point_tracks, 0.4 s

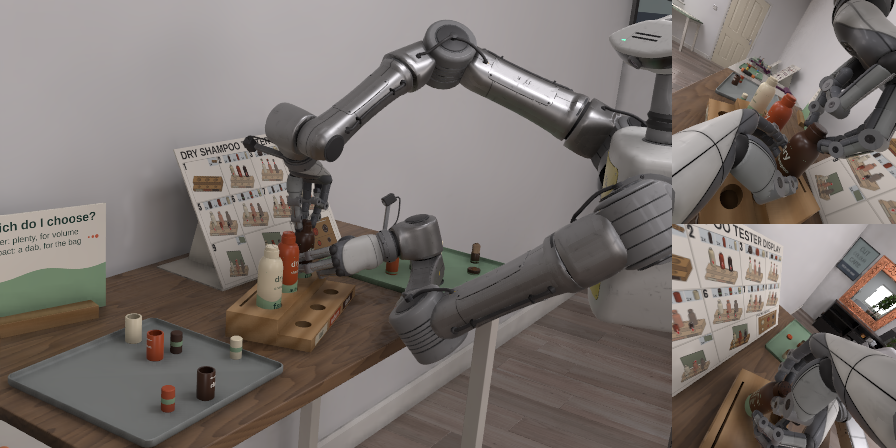R -64 -4 1751, -8 96 28, 42 -23 88, 24, tips 15 30 133, 26 66 134, 7 74 136, -11 46 61. L -60 69 1767, -86 18 48, 44 -22 87, 36, tips 14 -25 134, 26 -77 136, 6 -76 135, -11 -47 60. Base. Camera 1497, 7 -96 -28
0: (306.4, 161.3, 1.717)
1: (297.2, 223.6, 1.732)
2: (307.3, 218.6, 1.770)
3: (0.015, 0.030, 0.133)
4: (0.026, 0.066, 0.134)
5: (0.007, 0.074, 0.136)
6: (-0.011, 0.046, 0.061)
10: (357.6, 247.8, 1.710)
11: (311.3, 254.4, 1.792)
12: (298.1, 261.7, 1.743)
13: (0.014, -0.025, 0.134)
14: (0.026, -0.077, 0.136)
15: (0.006, -0.076, 0.135)
16: (-0.011, -0.047, 0.060)
base: (0.000, 0.000, 0.000)

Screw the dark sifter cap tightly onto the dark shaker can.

0: (307.4, 161.6, 1.717)
1: (301.7, 225.4, 1.724)
2: (305.1, 217.5, 1.778)
3: (0.015, 0.024, 0.134)
4: (0.026, 0.077, 0.136)
5: (0.007, 0.077, 0.135)
6: (-0.011, 0.044, 0.070)
10: (356.6, 247.7, 1.710)
11: (308.6, 255.2, 1.786)
12: (298.8, 260.5, 1.750)
13: (0.015, -0.058, 0.122)
14: (0.023, -0.059, 0.131)
15: (0.006, -0.061, 0.129)
16: (-0.011, -0.046, 0.060)
